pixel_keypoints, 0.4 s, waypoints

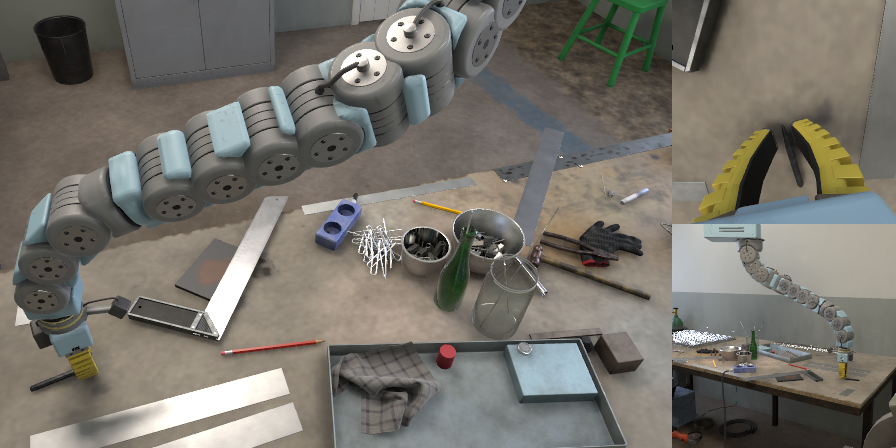R -421 233 964, -6 71 70, 50 63 -59, 21. Base. Camera 880, 6 -71 -70

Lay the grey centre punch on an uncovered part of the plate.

R233648511250700508255723511 B500500500
